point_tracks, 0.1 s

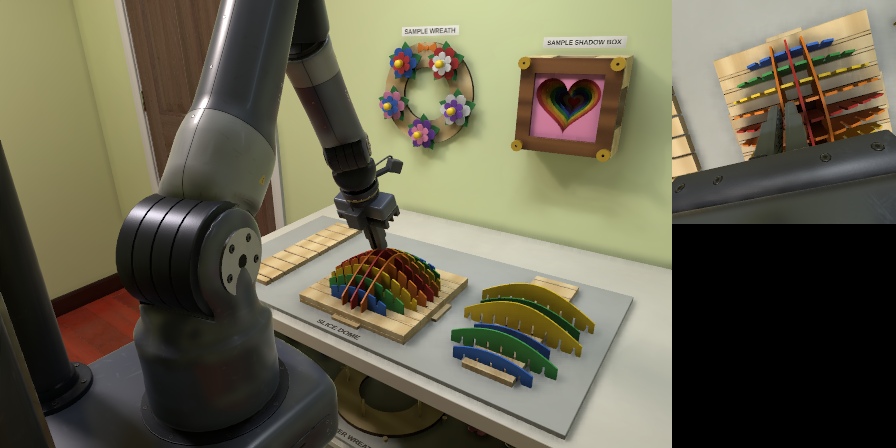R 83 39 965, 29 74 61, 77 20 -61, 6. Base. Camera 518, -5 -92 -38
0: (361.7, 195.5, 0.892)
1: (371.9, 241.1, 0.973)
2: (382.9, 244.2, 0.957)
base: (0.000, 0.000, 0.000)

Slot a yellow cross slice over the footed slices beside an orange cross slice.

0: (361.7, 192.9, 0.889)
1: (371.6, 238.7, 0.971)
2: (383.4, 241.9, 0.954)
